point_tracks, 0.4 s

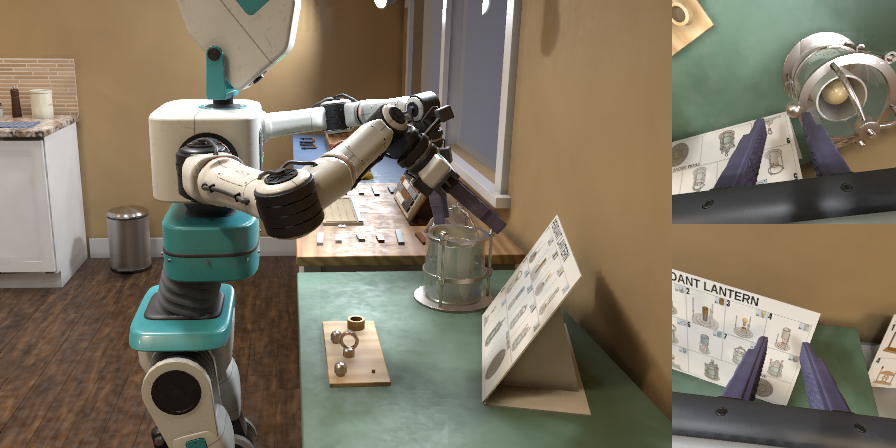R 281 -6 1290, 76 62 18, 1 27 -96, 42. L 247 -19 1701, 19 96 21, 32 -27 91, 46. Base. Camera 682, 1 -96 -27
0: (443.4, 177.0, 1.268)
1: (489.2, 215.2, 1.320)
2: (496.7, 224.5, 1.260)
10: (432.0, 165.1, 1.676)
11: (442.9, 211.4, 1.731)
12: (437.6, 218.6, 1.671)
base: (0.000, 0.000, 0.000)

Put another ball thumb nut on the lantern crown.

10: (406.4, 179.8, 1.659)
11: (422.4, 227.3, 1.703)
12: (429.2, 228.9, 1.637)
